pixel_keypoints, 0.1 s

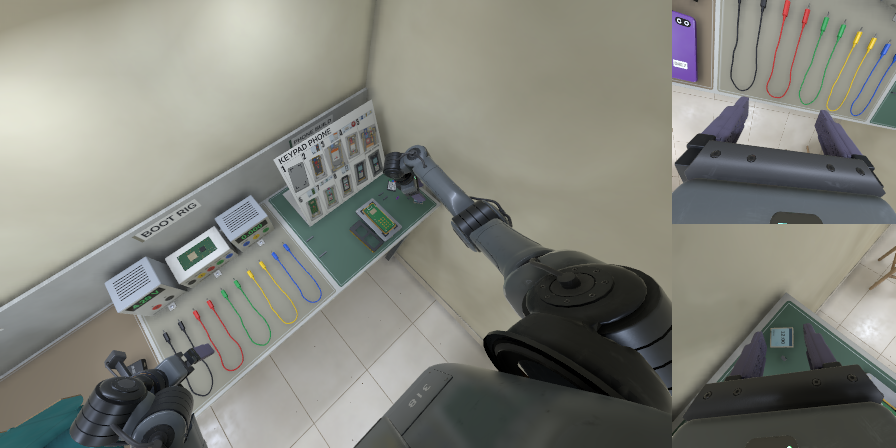R 323 -123 952, 63 32 70, -1 91 -41, 53. L -341 335 577, 0 26 97, 71 -68 18, 94. Base. Head -40 66. Camera 891, 0 -41 -91

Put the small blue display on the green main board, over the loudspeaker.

R571427519584439513584463514 L317741500373684500334741500 B500500500
